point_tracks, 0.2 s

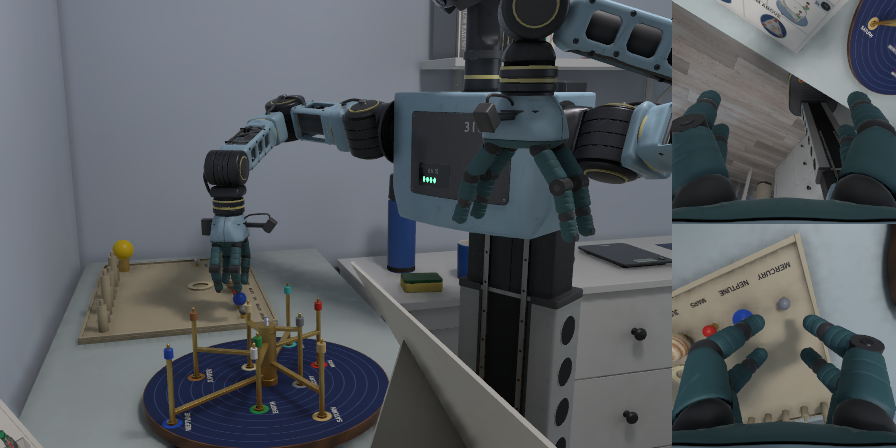R -202 111 1246, 0 98 21, -9 21 -97, 34, tips 19 -25 131, 19 25 131, -19 25 131, -19 -25 131. L 204 -7 712, 1 98 21, -70 -14 70, 112, tips 19 66 131, 19 -66 131, -19 -66 131, -19 66 131. Base. Camera 448, 0 -98 -21
0: (228.3, 219.5, 1.222)
1: (234.1, 276.3, 1.273)
2: (227.2, 284.5, 1.220)
3: (0.019, -0.025, 0.131)
4: (0.019, 0.025, 0.131)
5: (-0.019, 0.025, 0.131)
6: (-0.019, -0.025, 0.131)
10: (525.6, 106.4, 0.687)
11: (469.0, 209.1, 0.758)
12: (577.1, 225.5, 0.666)
13: (0.019, 0.066, 0.131)
14: (0.019, -0.066, 0.131)
15: (-0.019, -0.066, 0.131)
16: (-0.019, 0.066, 0.131)
base: (0.000, 0.000, 0.000)

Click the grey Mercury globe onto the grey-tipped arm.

0: (229.2, 223.9, 1.224)
1: (234.7, 280.4, 1.275)
2: (227.7, 288.7, 1.222)
4: (0.019, 0.026, 0.131)
6: (-0.019, -0.026, 0.131)
10: (526.0, 106.3, 0.687)
11: (469.3, 208.9, 0.758)
12: (577.4, 225.3, 0.666)
